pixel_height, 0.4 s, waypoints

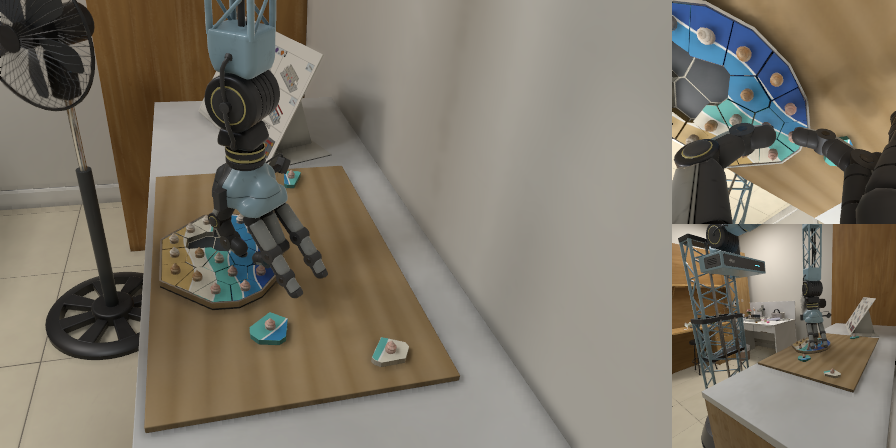R -112 548 734, 1 100 -1, 81 -2 -58, 17, tips 0 -21 158, 30 124 157, 0 19 160, -30 122 159. Base. Camera 615, 3 54 84, 100 -6 0

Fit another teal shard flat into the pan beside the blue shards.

R271308061500481501501t500500500i500500501m500500499r500504496 B500500500
